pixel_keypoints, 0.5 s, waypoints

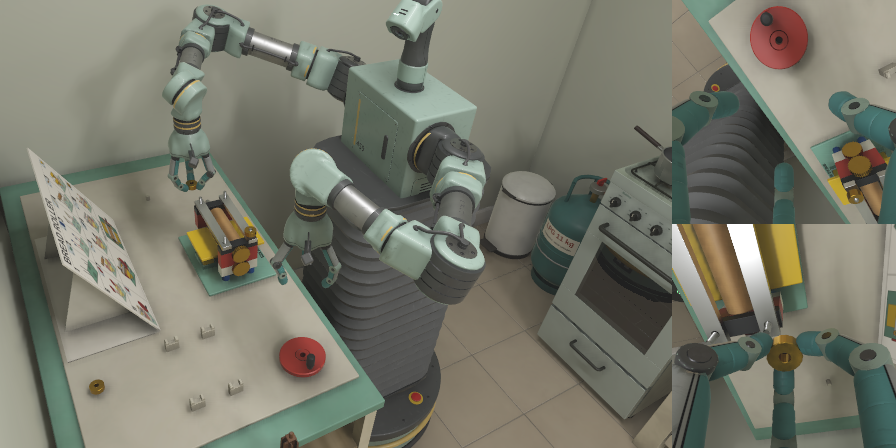R -346 -99 1378, -9 77 63, -97 -20 10, 22, tips 0 -18 146, 17 10 146, -16 9 146. L -61 93 1135, -9 77 63, -86 25 -44, 78, tips 0 47 146, 40 -24 147, -41 -23 147. Base. Camera 1847, 9 -77 -63

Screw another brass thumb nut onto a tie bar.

R361382514369445515358444511t500510496i487493494m514492493 L472499500444581499491557501t500500500i500500500m499500500 B500500500
